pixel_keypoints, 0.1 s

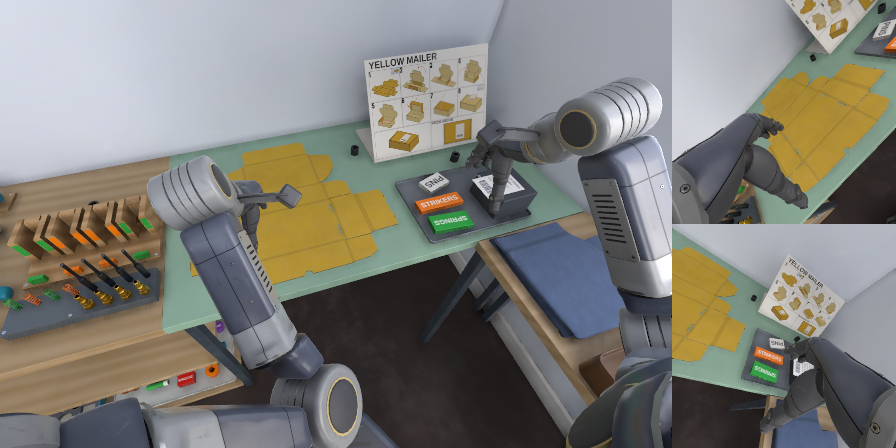R 273 -75 565, 0 62 78, -4 -78 62, 96, tips 15 -12 123, 21 106 124, 4 106 125, -13 107 122, -28 104 102. L -149 6 572, 0 62 78, 4 78 -62, 96, tips 15 12 123, 21 -106 124, 4 -106 125, -13 -107 122, -28 -104 102. Base. Camera 1424, 0 -62 -78

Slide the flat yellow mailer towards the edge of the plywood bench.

R674354500656473500635408500 L405433500416542500424469500 B506486563
